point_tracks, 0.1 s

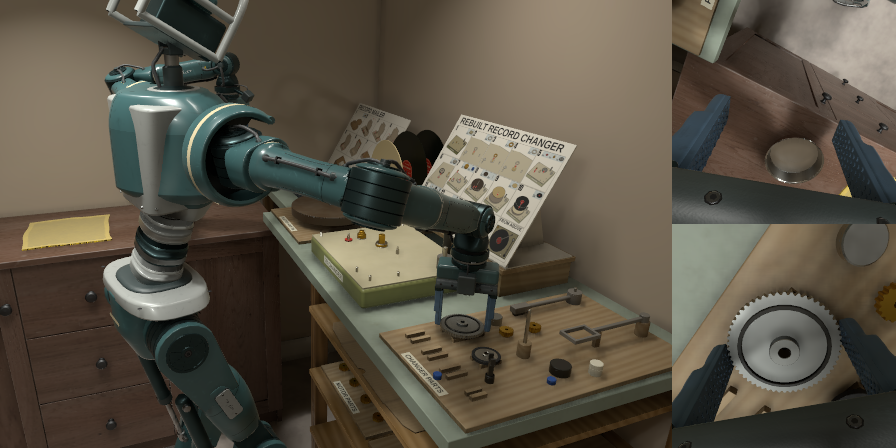R 245 187 1079, -1 94 35, 96 10 -24, 83. L -299 -235 1576, -1 94 35, -80 20 -56, 80. Base. Camera 583, 1 -94 -35
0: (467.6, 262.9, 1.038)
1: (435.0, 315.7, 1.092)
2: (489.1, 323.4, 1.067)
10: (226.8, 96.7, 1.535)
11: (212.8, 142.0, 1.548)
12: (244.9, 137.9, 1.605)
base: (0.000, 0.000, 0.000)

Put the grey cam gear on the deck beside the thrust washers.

0: (464.2, 242.5, 1.042)
1: (434.6, 296.6, 1.095)
2: (483.1, 303.0, 1.072)
10: (226.6, 96.7, 1.535)
11: (212.6, 141.9, 1.548)
12: (244.8, 137.9, 1.605)
